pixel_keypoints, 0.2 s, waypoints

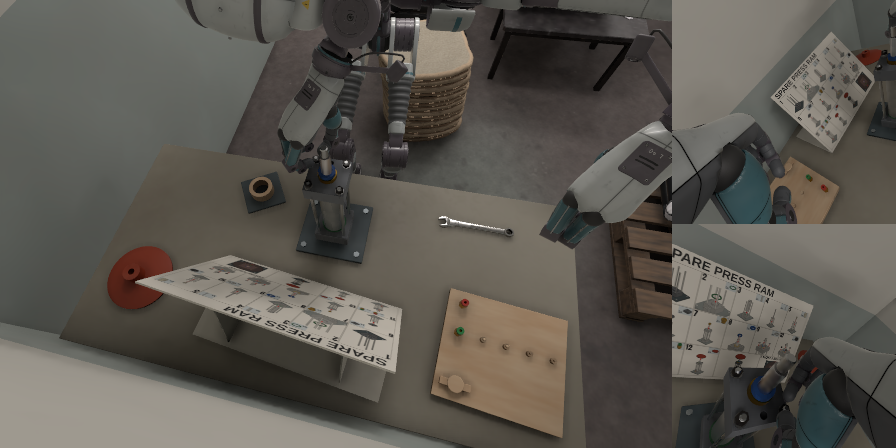R -40 -123 674, 5 43 90, -77 59 -24, 4, tips 24 41 133, 27 76 136, 9 55 93. L 331 -3 520, 6 44 90, 73 -63 26, 4, tips 24 -41 133, 26 -76 135, 9 -54 93. Base. Camera 789, -6 -44 -90

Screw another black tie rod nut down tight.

R469335501481398500474407500t500504500i500495500m500500500 L776428500727489499720502501t499500500i500500500m500500500 B500500500
